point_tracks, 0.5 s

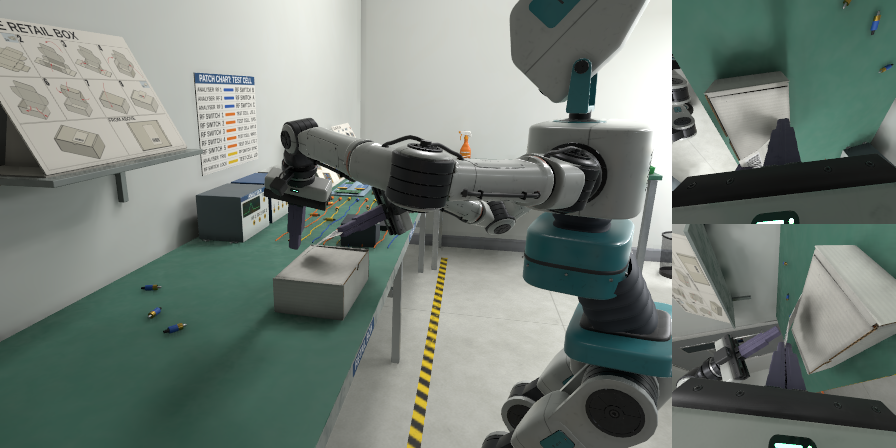R 20 15 1100, -83 39 -40, 37 92 14, 0. L -90 39 1049, -10 78 61, -96 -23 15, 0. Base. Camera 461, -1 -96 -26
0: (384.8, 209.6, 1.149)
1: (342.2, 225.4, 1.099)
2: (345.4, 233.5, 1.102)
10: (296.7, 196.2, 0.976)
11: (289.8, 239.8, 1.051)
12: (298.4, 242.0, 1.048)
base: (0.000, 0.000, 0.000)

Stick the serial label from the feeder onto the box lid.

0: (385.9, 218.6, 1.152)
1: (343.2, 233.5, 1.102)
2: (346.0, 241.5, 1.105)
10: (296.9, 196.5, 0.978)
11: (290.0, 240.0, 1.053)
12: (298.6, 242.2, 1.051)
